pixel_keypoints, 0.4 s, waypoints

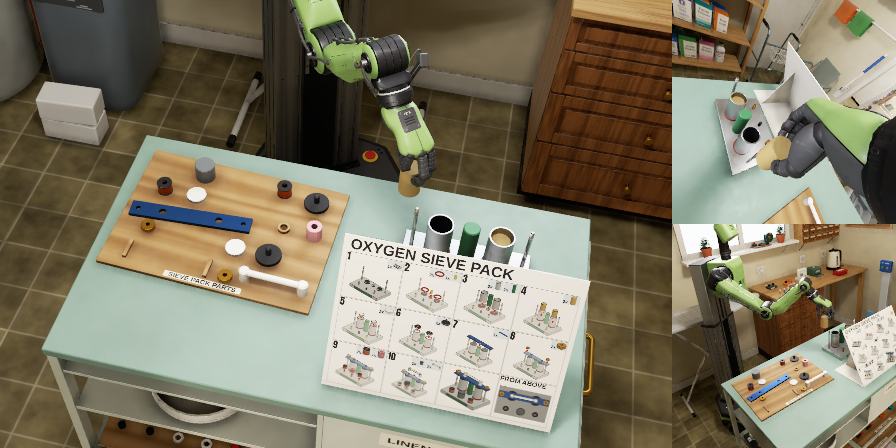R 141 -104 1715, -5 63 78, 48 70 -53, 35, tips 15 21 124, 23 71 125, 6 71 125, -10 43 56. Base. Camera 1500, 4 -63 -78

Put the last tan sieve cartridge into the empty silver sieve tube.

R616383505601440501613460507t501515497i499494499m500493499r500500500 B500500500
